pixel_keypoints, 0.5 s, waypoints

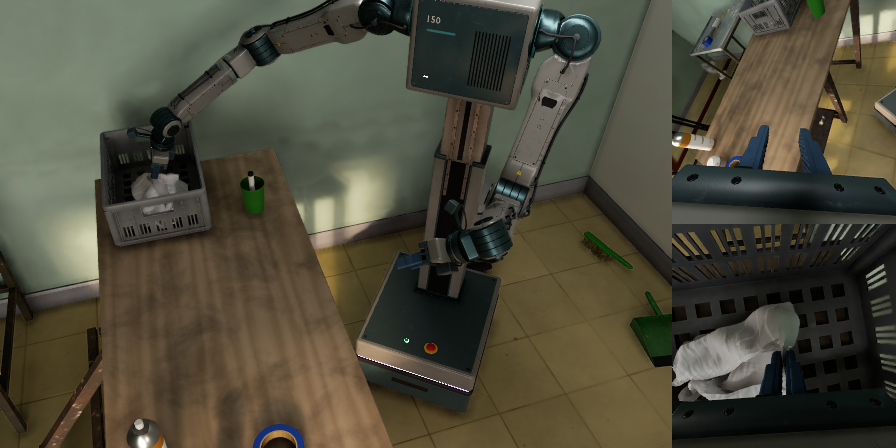R -565 -158 1938, -35 65 67, -19 -75 63, 4. L 158 87 1365, -72 28 64, 68 8 73, 36. Camera 1298, 0 -74 -68

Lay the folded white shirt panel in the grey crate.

R328391543322439535322429539 L616537500
